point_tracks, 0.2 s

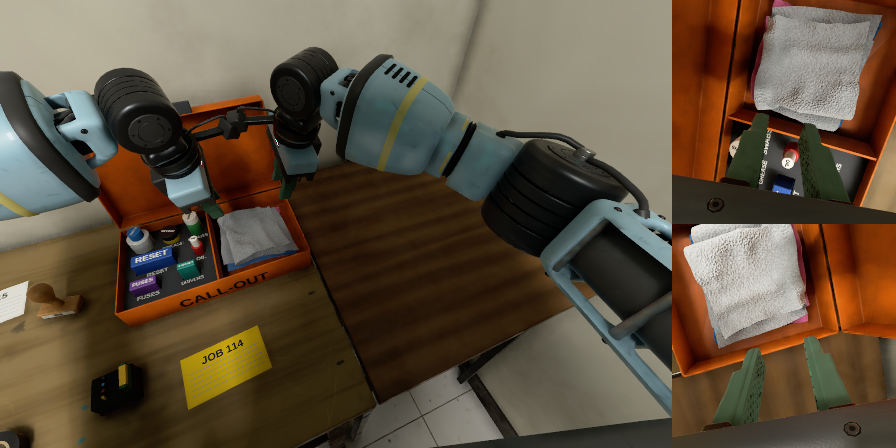R -100 -74 556, -29 51 81, -37 -84 40, 33. L -213 -36 525, 3 43 90, 37 83 -41, 26. Base. Head -6 49. Camera 1306, 0 -66 -75
0: (292.9, 133.9, 0.460)
1: (285.4, 194.3, 0.546)
2: (277.0, 171.6, 0.567)
10: (178.3, 160.1, 0.416)
11: (215.6, 213.5, 0.515)
12: (210.3, 192.2, 0.534)
base: (0.000, 0.000, 0.000)
head: (-0.100, 0.850)

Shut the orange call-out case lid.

0: (304.8, 132.1, 0.456)
1: (298.3, 201.2, 0.534)
2: (286.0, 164.6, 0.571)
10: (172.5, 149.0, 0.404)
11: (211.2, 206.4, 0.503)
12: (205.0, 182.4, 0.523)
